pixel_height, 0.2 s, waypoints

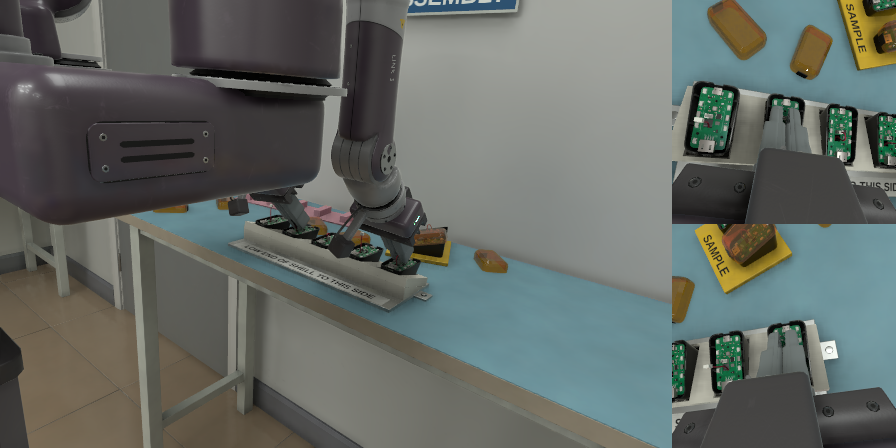R 125 238 654, 38 74 55, 80 4 -60, 5. L -50 240 787, 50 76 41, 75 -15 -64, 5. Base. Camera 302, 2 30 96, 100 -8 0

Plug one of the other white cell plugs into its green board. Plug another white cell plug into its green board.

R401251062492499506495 L299219061493501505495 B500500500
